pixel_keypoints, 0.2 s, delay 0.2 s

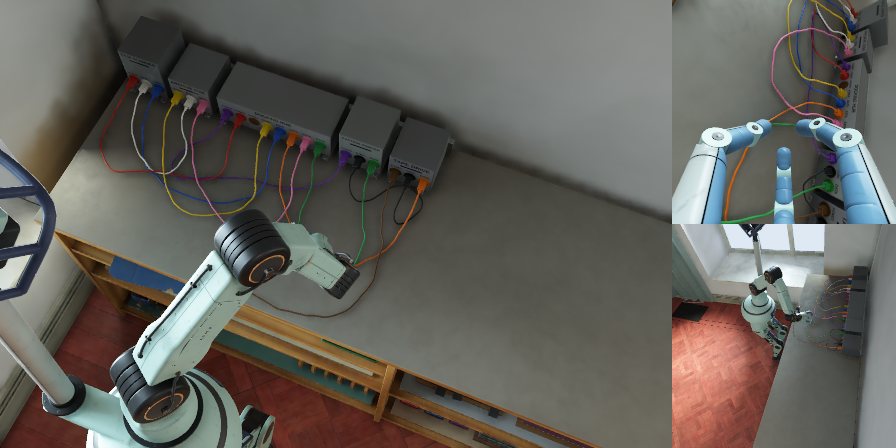R -93 35 1749, -38 -30 87, 47 -88 -10, 33, tips 0 -25 147, 21 12 147, -21 12 146. Base. Camera 2512, 0 -43 -90

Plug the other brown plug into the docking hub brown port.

R458562493428567487434531491t500500500i500500500m500500500 B500500500
